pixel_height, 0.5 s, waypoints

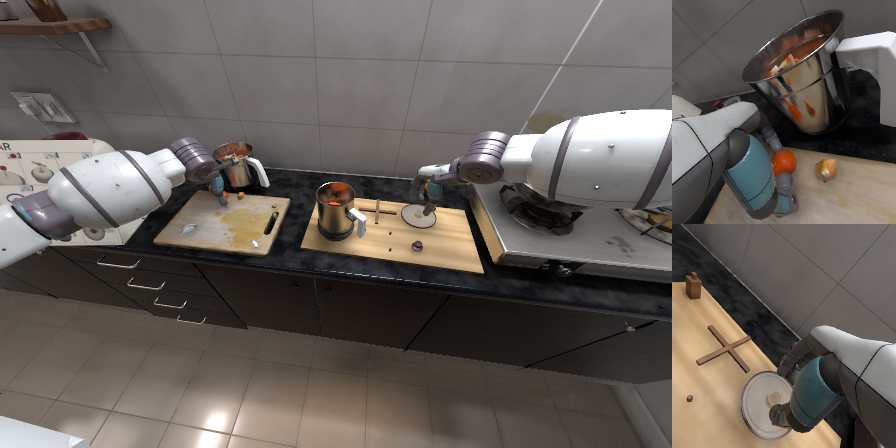R 273 473 532, 0 100 0, -18 0 98, 46, tips 21 25 153, 34 91 154, 9 91 155. L -417 532 630, 0 100 0, 54 0 -84, 19, tips 24 -30 133, 25 -85 135, 9 -54 88. Base. Head 10 47. Camera 548, 0 73 68, 100 0 0

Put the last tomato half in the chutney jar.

R421202075500500500501t500500500i500500500 L218193036500500500498t500499500i500503500m500499497 B500500500
